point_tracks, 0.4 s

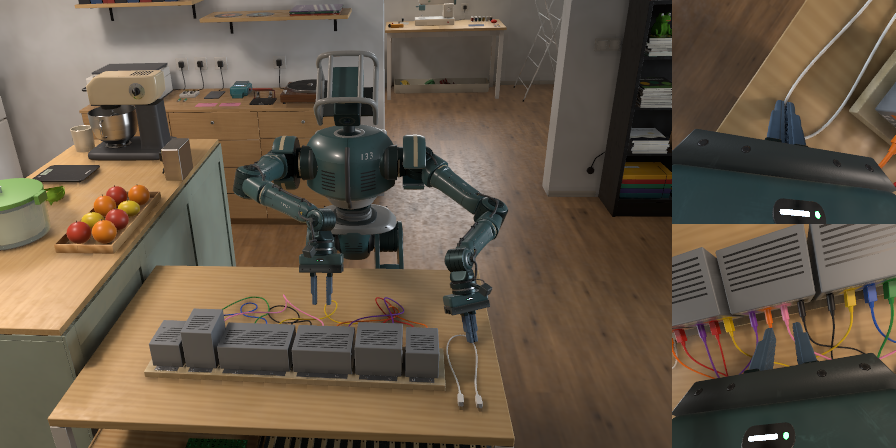R -37 198 1618, 1 100 2, -99 1 12, 25. L 360 300 1644, 17 99 3, -95 17 -26, 2. Base. Camera 1020, -4 -90 -44
0: (320.4, 253.0, 1.615)
1: (329.4, 299.1, 1.615)
2: (312.2, 298.9, 1.621)
10: (463.6, 291.9, 1.640)
11: (467.2, 337.3, 1.641)
12: (474.6, 335.5, 1.647)
base: (0.000, 0.000, 0.000)

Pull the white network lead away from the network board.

0: (320.4, 253.0, 1.615)
1: (329.4, 299.0, 1.615)
2: (312.2, 298.9, 1.620)
10: (468.1, 270.1, 1.711)
11: (465.6, 311.3, 1.738)
12: (472.4, 310.4, 1.741)
